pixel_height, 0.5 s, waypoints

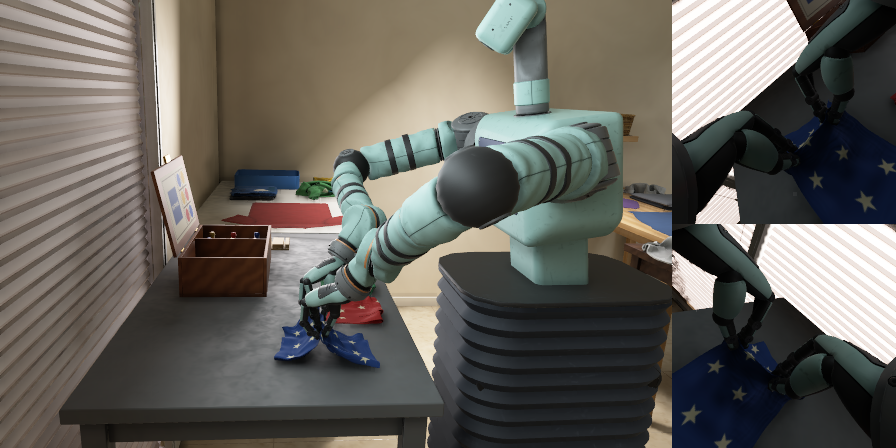R -23 414 958, 1 97 -23, -96 -5 -26, 0, tips 13 30 105, 18 41 105, 4 43 104. L -16 414 885, -2 97 23, 99 4 -10, 0, tips 14 -30 105, 19 -42 105, 4 -43 105. Base. Camera 478, 1 24 97, 100 -3 0

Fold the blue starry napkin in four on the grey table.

R316286118500500500500t502522491i498485493m500496498 L318301118499500500500t502478491i496515493m500505497 B500500500
